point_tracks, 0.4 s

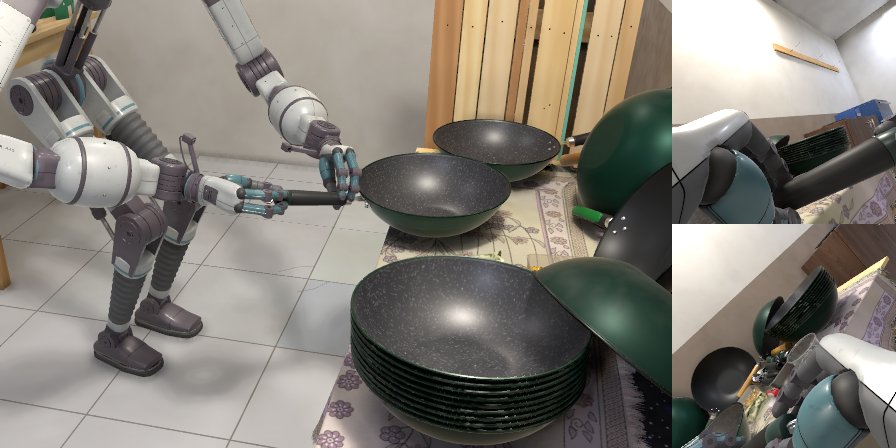R -125 -62 1571, 93 3 38, 33 43 -84, 25, tips 21 28 153, 30 72 155, 5 76 155. L 10 -61 1637, 9 91 -41, -40 41 82, 23, tips 21 -36 153, 29 -79 155, 7 -80 154. Base. Camera 1347, 2 -89 -46
0: (222.8, 192.1, 1.526)
1: (274.6, 190.4, 1.590)
2: (280.0, 198.6, 1.552)
3: (0.021, 0.028, 0.153)
4: (0.030, 0.072, 0.155)
5: (0.005, 0.076, 0.155)
10: (334.9, 149.9, 1.686)
11: (335.8, 200.0, 1.654)
12: (343.5, 191.6, 1.619)
13: (0.021, -0.036, 0.153)
14: (0.029, -0.079, 0.155)
15: (0.007, -0.080, 0.154)
base: (0.000, 0.000, 0.000)

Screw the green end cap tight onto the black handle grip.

0: (222.9, 192.2, 1.529)
1: (275.8, 189.7, 1.585)
2: (278.6, 199.2, 1.564)
3: (0.021, 0.037, 0.152)
4: (0.030, 0.066, 0.153)
5: (0.006, 0.071, 0.153)
10: (334.8, 149.4, 1.685)
11: (337.1, 198.0, 1.647)
12: (342.2, 192.5, 1.624)
13: (0.025, -0.057, 0.147)
14: (0.029, -0.066, 0.150)
15: (0.006, -0.076, 0.152)
